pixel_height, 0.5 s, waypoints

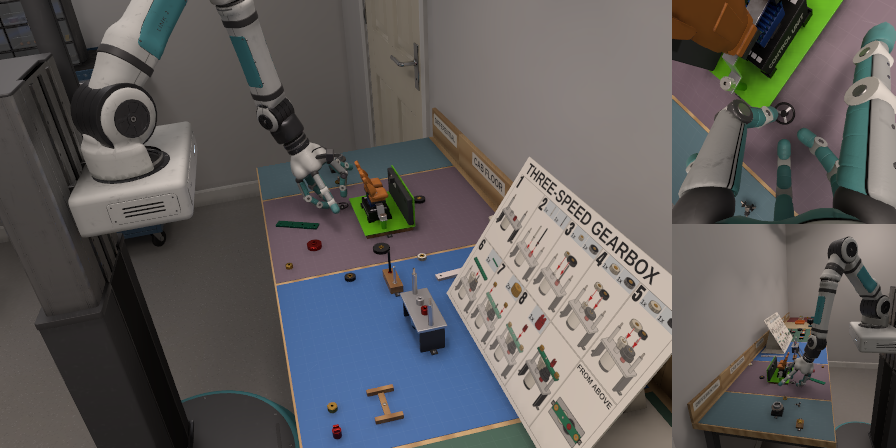R -79 677 1254, 45 89 -8, -88 45 15, 36, tips 0 -26 147, 109 -36 132, 15 21 147, -15 21 147, -111 -36 131. Base. Camera 709, -6 52 85, 99 11 0

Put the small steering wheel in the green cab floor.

R334196033500496494504t500497500i503499496m502502500r498502500l498500498
